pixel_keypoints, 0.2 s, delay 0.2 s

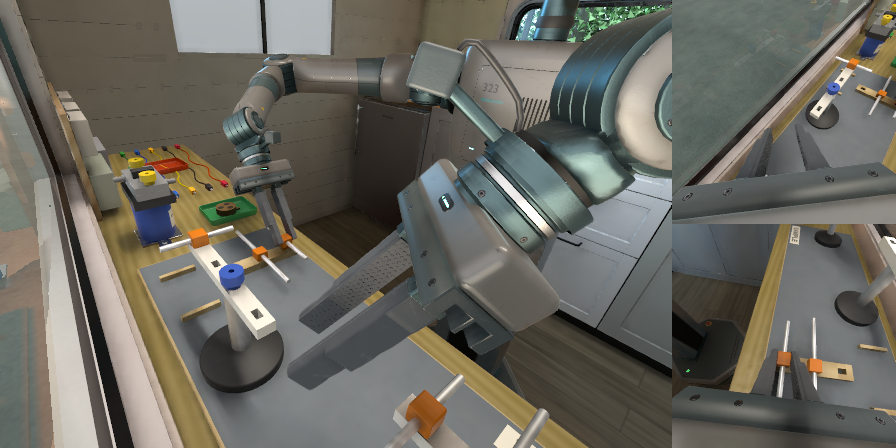R -112 29 710, 35 94 -3, -77 27 -58, 23. L -18 95 264, -67 62 41, 7 -49 87, 43. Base. Camera 436, 5 -87 -49

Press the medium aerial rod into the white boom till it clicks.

R430423456447504433439506455 L594546500 B500500500
